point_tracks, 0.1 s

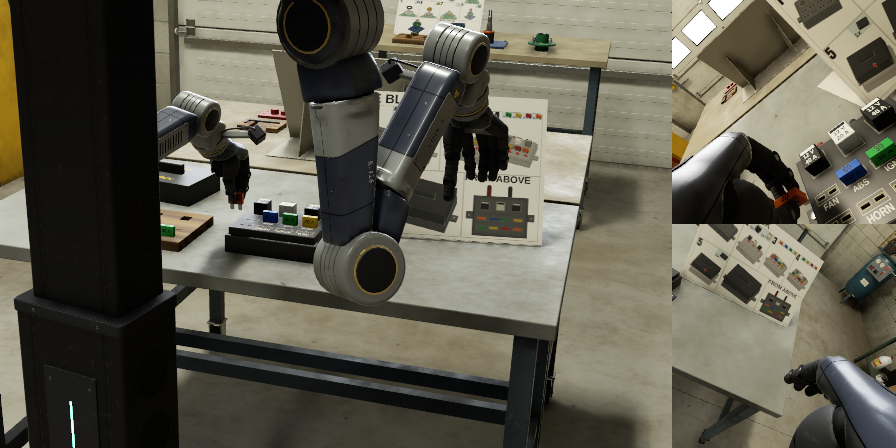R 185 -61 1416, -3 94 34, 44 -29 85, 96, tips 15 -12 123, 21 106 124, 4 106 125, -13 107 122, -28 104 102. L -192 -56 1852, 1 88 47, -29 45 -84, 4, tips 15 -37 123, 24 -56 125, 6 -56 124, -10 -41 57, -22 -41 52. Base. Camera 680, 3 -94 -34
0: (467.8, 100.7, 1.375)
1: (447.9, 191.8, 1.367)
2: (474.2, 171.7, 1.465)
3: (0.015, -0.012, 0.123)
4: (0.021, 0.106, 0.124)
5: (0.004, 0.106, 0.125)
6: (-0.013, 0.107, 0.122)
7: (-0.028, 0.104, 0.102)
10: (230.7, 135.6, 1.795)
11: (232.1, 196.3, 1.841)
12: (236.9, 190.9, 1.862)
13: (0.015, -0.037, 0.123)
14: (0.024, -0.056, 0.125)
15: (0.006, -0.056, 0.124)
16: (-0.010, -0.041, 0.057)
17: (-0.022, -0.041, 0.052)
base: (0.000, 0.000, 0.000)

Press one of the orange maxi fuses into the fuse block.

0: (467.8, 100.7, 1.375)
1: (447.9, 191.8, 1.366)
2: (474.1, 171.7, 1.465)
10: (244.1, 139.4, 1.798)
11: (245.6, 199.4, 1.846)
12: (249.4, 194.9, 1.863)
13: (0.017, -0.051, 0.118)
14: (0.022, -0.049, 0.122)
15: (0.006, -0.051, 0.122)
16: (-0.010, -0.042, 0.057)
17: (-0.021, -0.042, 0.052)
